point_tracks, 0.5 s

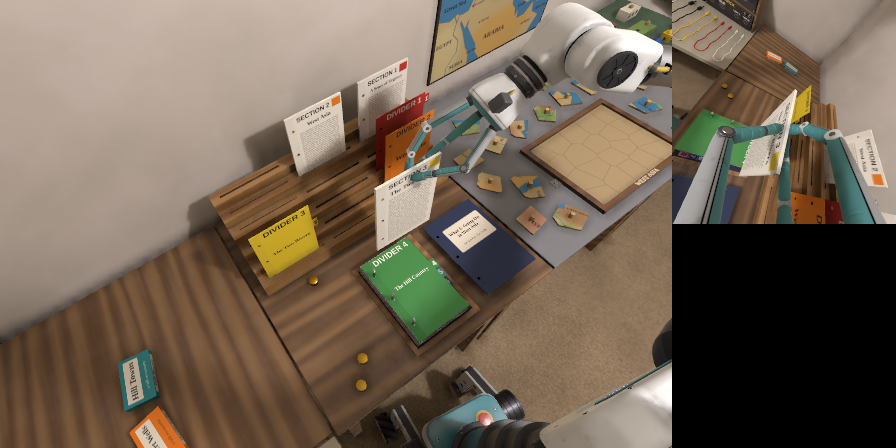R 136 -92 660, -68 59 44, -42 -80 42, 0, tips 0 -8 198, 3 3 199, -4 3 199. Base. Camera 1607, -9 -54 -84
0: (468.6, 123.1, 0.607)
1: (414.8, 175.3, 0.656)
2: (409.0, 166.9, 0.664)
3: (0.000, -0.008, 0.198)
4: (0.003, 0.003, 0.199)
5: (-0.004, 0.003, 0.199)
base: (0.000, 0.000, 0.000)

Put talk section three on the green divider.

0: (459.0, 158.3, 0.675)
1: (416.9, 212.1, 0.715)
2: (400.8, 187.4, 0.742)
3: (0.000, 0.017, 0.187)
4: (-0.030, -0.017, 0.179)
5: (0.027, -0.016, 0.180)
